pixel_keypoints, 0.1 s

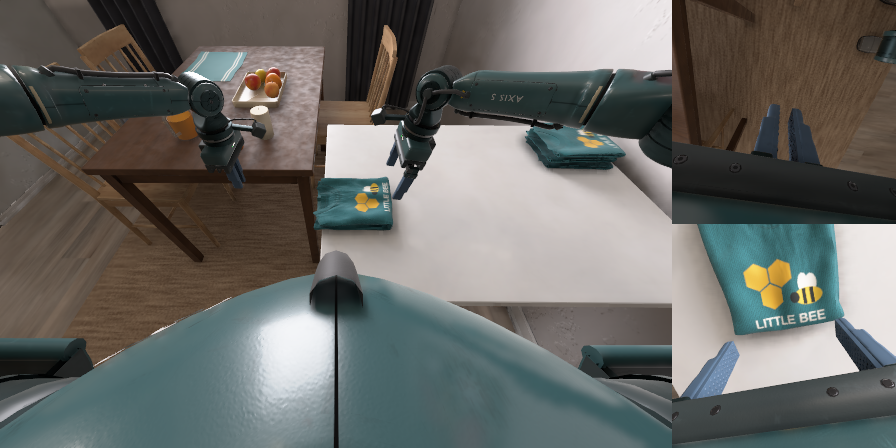R 144 -115 569, -17 58 80, 1 -81 59, 108. L -246 -109 585, -1 58 81, -5 81 -58, 12. Base. Head 0 54. Camera 1284, 0 -58 -81

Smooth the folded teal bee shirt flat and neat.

R579365501561457501554404501 L384372500 B500500500
